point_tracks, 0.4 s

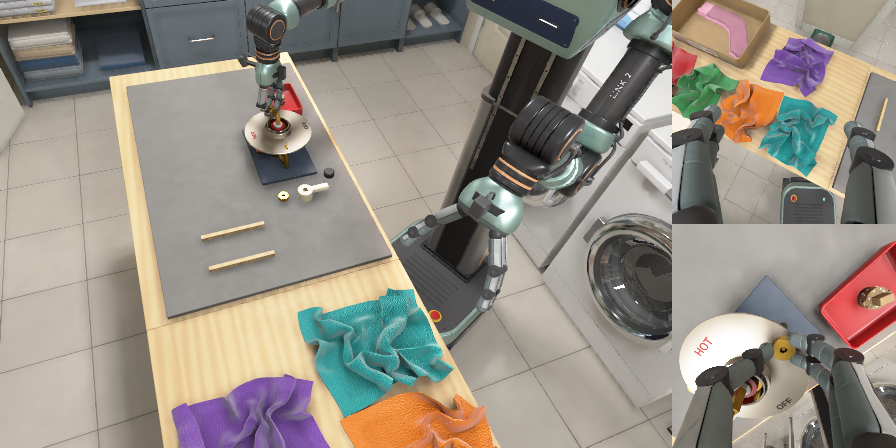R -176 -314 1287, -7 62 78, 36 -72 60, 14, tips 0 -19 145, 12 13 146, -12 13 147. L 164 66 713, -47 80 36, -69 -59 41, 126, tips 0 75 145, 12 -74 147, -12 -74 147. Base. Camera 933, 7 -62 -78
0: (267.4, 66.7, 1.193)
1: (266.4, 109.5, 1.276)
2: (272.0, 102.2, 1.297)
3: (0.000, -0.019, 0.145)
4: (0.012, 0.013, 0.146)
5: (-0.012, 0.013, 0.147)
10: (493.3, 201.1, 0.670)
11: (408.3, 237.6, 0.743)
12: (485.8, 299.8, 0.683)
13: (0.000, 0.075, 0.145)
14: (0.012, -0.074, 0.147)
15: (-0.012, -0.074, 0.147)
base: (0.000, 0.000, 0.000)

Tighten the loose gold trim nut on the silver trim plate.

0: (268.0, 67.0, 1.193)
1: (267.4, 108.2, 1.280)
2: (271.5, 104.2, 1.292)
3: (0.000, -0.009, 0.141)
4: (0.012, 0.005, 0.143)
5: (-0.012, 0.002, 0.142)
10: (493.6, 201.1, 0.670)
11: (408.5, 237.5, 0.743)
12: (486.0, 299.8, 0.683)
